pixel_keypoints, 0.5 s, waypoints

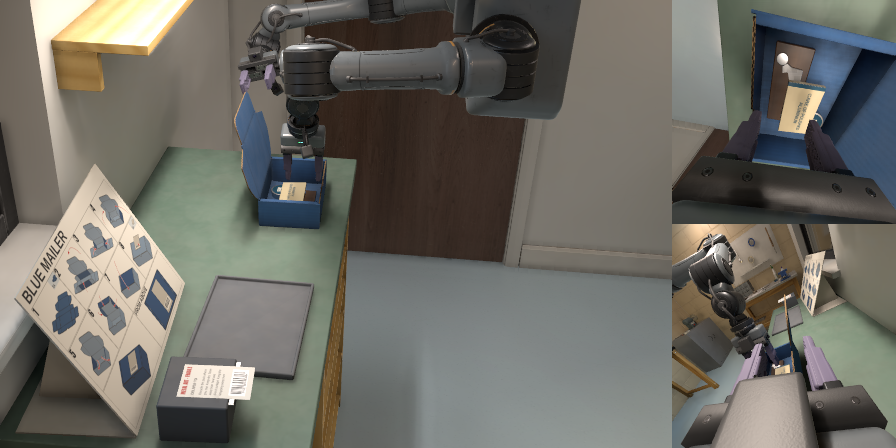R -189 -330 2022, -3 58 -81, -97 18 17, 50. L -74 -117 1950, -2 72 69, -100 -6 3, 58. Base. Camera 993, 3 -86 -51

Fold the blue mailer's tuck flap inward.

R422262494430290494402300494 L484384472474428485497430485 B500500500
